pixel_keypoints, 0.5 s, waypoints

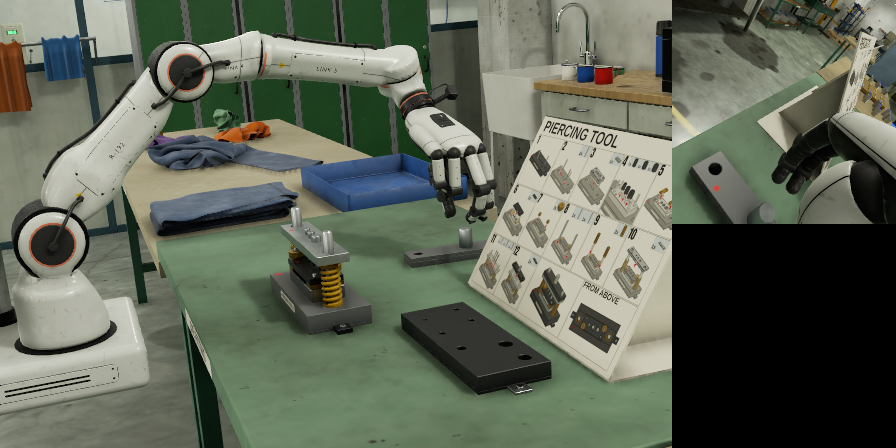R 232 -27 1591, 11 97 20, 52 11 -85, 52, tips 21 30 177, 34 103 178, 9 103 178, -14 57 94, -30 55 85. Base. Camera 469, -9 -97 -24

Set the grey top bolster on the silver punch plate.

R619384501612478502639484499t500500500i500500500m500500500r499500500l501500500 B500500500
